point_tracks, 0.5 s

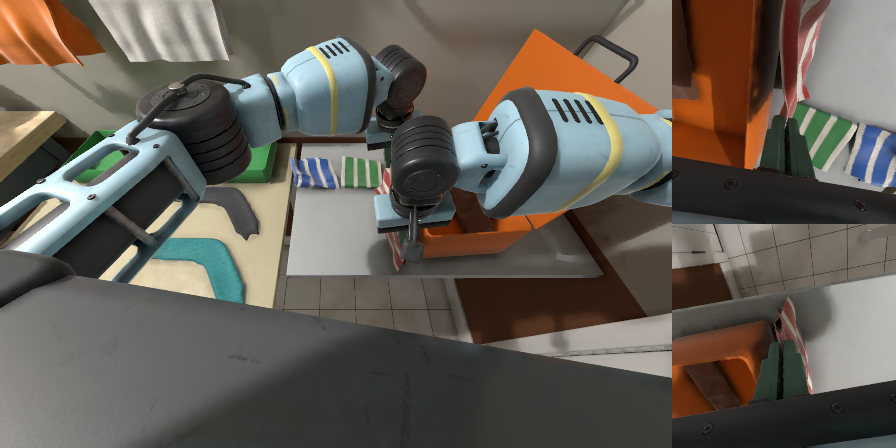R 136 25 437, 18 48 86, -98 12 14, 2. L 134 -154 554, 17 42 89, -99 11 13, 2. Base. Head 9 57. Camera 1301, 0 -54 -84
0: (411.9, 201.4, 0.334)
1: (410.6, 235.3, 0.436)
2: (398.9, 236.6, 0.439)
10: (392.5, 120.7, 0.447)
11: (384.8, 161.5, 0.555)
12: (394.0, 160.2, 0.552)
base: (0.000, 0.000, 0.000)
head: (0.160, 0.999)

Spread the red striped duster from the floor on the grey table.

0: (394.4, 210.2, 0.351)
1: (403.9, 239.6, 0.449)
2: (393.7, 241.3, 0.453)
10: (380.4, 129.4, 0.463)
11: (381.5, 166.5, 0.570)
12: (389.4, 164.7, 0.566)
head: (0.160, 0.998)
